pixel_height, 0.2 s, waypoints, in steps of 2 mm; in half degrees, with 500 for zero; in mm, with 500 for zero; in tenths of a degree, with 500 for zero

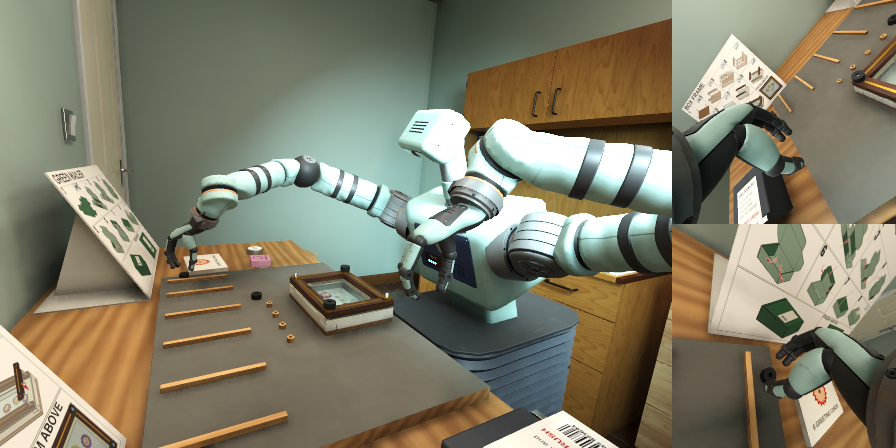R -351 260 751, 0 100 -1, -95 0 31, 33, tips 12 17 105, 20 62 105, 5 62 105. L 128 157 411, 0 100 0, 91 0 43, 34, tips 12 -16 105, 20 -63 106, 5 -63 106. Base. Camera 1131, 1 19 98, 100 -5 0

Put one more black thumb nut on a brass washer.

R182263436t500500500i500500500m500500500 L426286487500500500501t501500500i500499500m500500500 B500500500
